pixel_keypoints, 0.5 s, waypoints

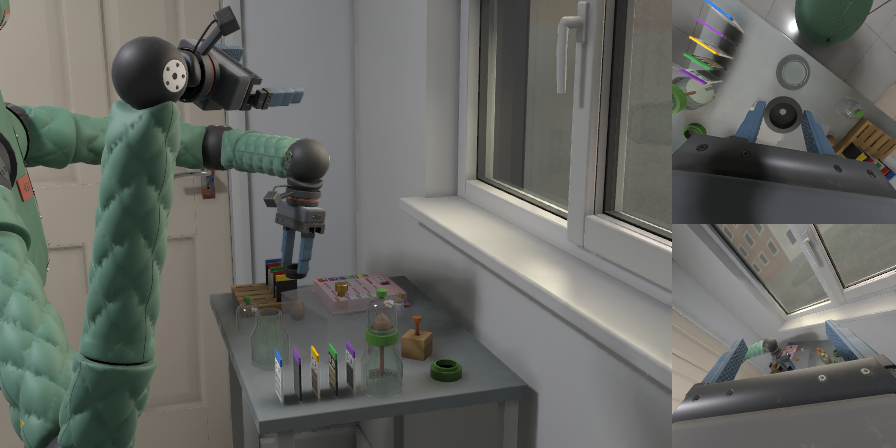R -99 -205 1196, 58 -14 80, 72 54 -43, 110. L -82 80 1744, -12 98 15, -57 -19 80, 51. Base. Camera 709, -2 -97 -25

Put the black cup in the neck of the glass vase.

R366276500 L441510500427591498443603501 B500500500
